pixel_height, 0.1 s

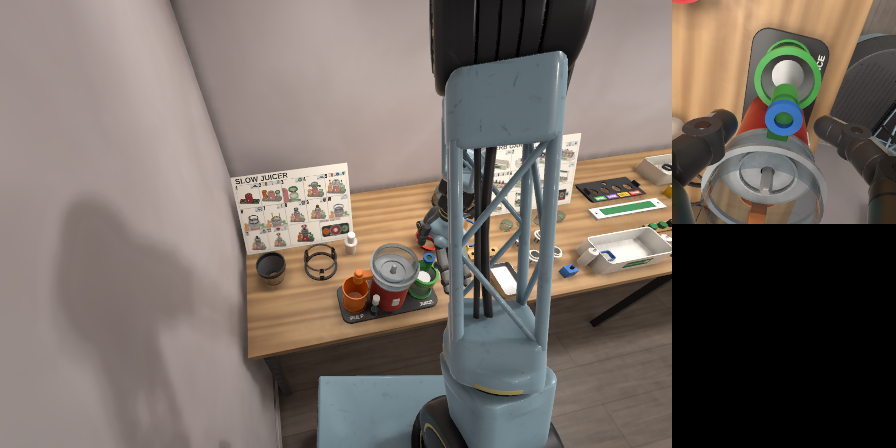R 283 753 528, -2 100 2, 37 3 -93, 63, tips 0 -51 176, 30 125 157, 0 36 178, -30 125 157. Base. Camera 985, 0 76 65, 100 0 0

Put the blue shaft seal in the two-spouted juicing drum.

R430252231499500500488t500510500i500500501m500497500r500499500 B500500500
